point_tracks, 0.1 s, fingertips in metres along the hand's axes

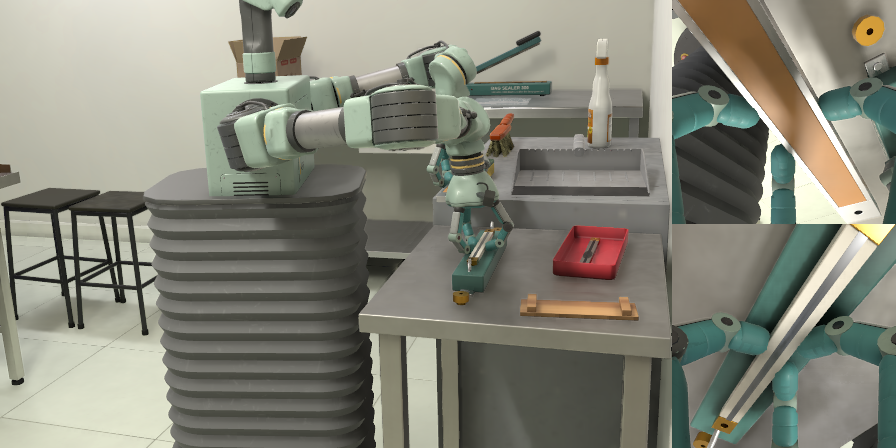R 263 50 1508, 16 96 22, -93 8 36, 19, tips 0 -19 132, 14 10 131, -14 9 131. L 245 -79 1705, 5 96 26, 94 4 -34, 40, tips 0 33 134, 22 -13 132, -22 -13 132. Base. Camera 483, -5 -96 -26
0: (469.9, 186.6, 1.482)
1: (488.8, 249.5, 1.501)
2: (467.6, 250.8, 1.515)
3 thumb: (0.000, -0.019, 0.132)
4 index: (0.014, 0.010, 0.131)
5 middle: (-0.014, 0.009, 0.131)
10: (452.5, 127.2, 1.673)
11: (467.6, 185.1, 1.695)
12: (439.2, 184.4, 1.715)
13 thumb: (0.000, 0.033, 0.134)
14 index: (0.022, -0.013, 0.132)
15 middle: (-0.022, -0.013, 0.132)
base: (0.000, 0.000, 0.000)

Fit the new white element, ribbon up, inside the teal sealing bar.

0: (469.9, 188.9, 1.483)
1: (484.9, 251.9, 1.505)
2: (471.6, 252.7, 1.514)
3 thumb: (0.000, -0.012, 0.128)
4 index: (0.006, 0.004, 0.126)
5 middle: (-0.007, 0.005, 0.127)
10: (452.4, 126.8, 1.673)
11: (463.9, 184.6, 1.697)
12: (442.8, 184.1, 1.712)
13 thumb: (0.000, 0.022, 0.128)
14 index: (0.018, -0.005, 0.128)
15 middle: (-0.018, -0.005, 0.128)
